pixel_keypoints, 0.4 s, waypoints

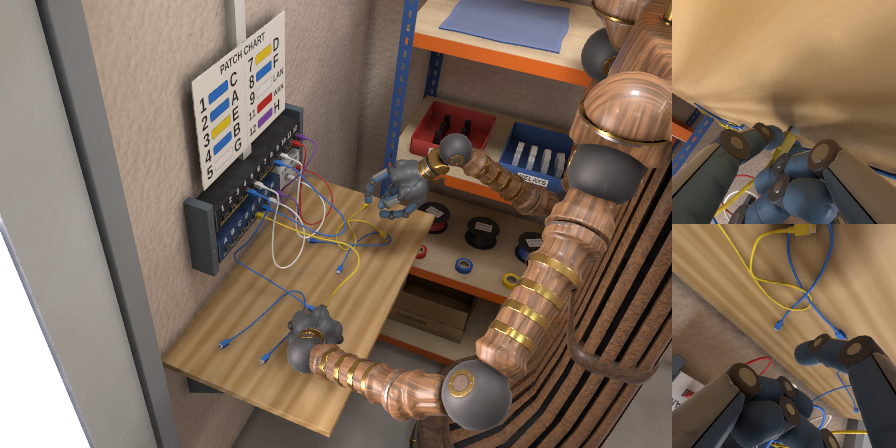R 115 -51 1698, -64 47 60, -29 58 -76, 0, tips 0 21 148, 27 0 179, 0 -24 106, -27 0 179. L -40 248 1569, 8 -8 99, -27 96 10, 0, tips 0 -21 149, 14 0 182, 0 25 104, -12 1 181. Base. Camera 1254, 5 -75 -66

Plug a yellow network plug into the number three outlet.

R571438500t500505495i500500500m500499506r500500500 L478654489t500495493i488500493m500501506r513500493 B500500500
